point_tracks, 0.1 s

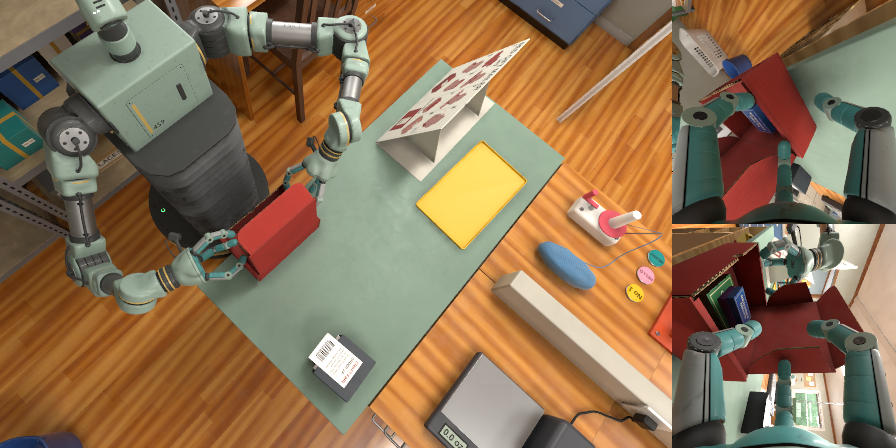R -252 55 924, 85 -44 30, 39 14 -91, 59, tips 0 -38 147, 33 19 146, -32 19 146. L -93 -86 1056, -49 63 60, 50 -37 79, 77, tips 0 47 147, 40 -23 146, -41 -23 146. Base. Camera 1919, 10 -29 -95
0: (186.5, 268.2, 0.888)
1: (231.1, 242.4, 0.960)
2: (235.7, 248.5, 0.888)
3: (0.000, -0.038, 0.147)
4: (0.033, 0.019, 0.146)
5: (-0.032, 0.019, 0.146)
10: (321.8, 161.6, 0.983)
11: (311.5, 187.6, 1.094)
12: (292.1, 198.0, 1.017)
13: (0.000, 0.047, 0.147)
14: (0.040, -0.023, 0.146)
15: (-0.041, -0.023, 0.146)
base: (0.000, 0.000, 0.000)

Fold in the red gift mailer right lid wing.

0: (197.2, 259.1, 0.893)
1: (243.3, 237.6, 0.962)
2: (247.3, 244.0, 0.891)
5: (-0.029, 0.016, 0.145)
10: (320.7, 164.5, 0.996)
11: (310.3, 189.9, 1.103)
12: (293.9, 199.6, 1.040)
13: (0.000, 0.046, 0.147)
14: (0.039, -0.007, 0.146)
15: (-0.043, -0.010, 0.146)
